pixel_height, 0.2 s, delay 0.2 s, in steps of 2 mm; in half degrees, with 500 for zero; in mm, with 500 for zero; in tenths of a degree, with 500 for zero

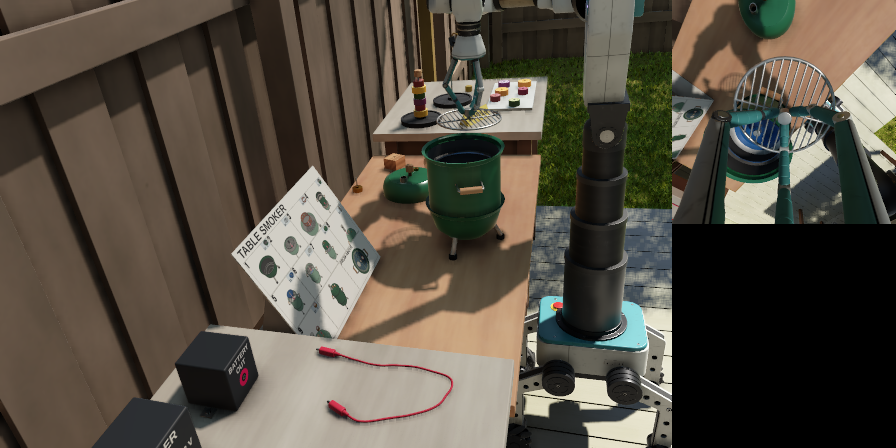R 288 526 1537, -4 100 2, 98 4 -17, 16, tips 0 -14 198, 13 8 199, -12 8 198. Base. Camera 1578, -7 47 88, 99 14 0

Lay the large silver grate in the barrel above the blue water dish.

R462124527499511500485t500517494i474485488m526487488 B500500500
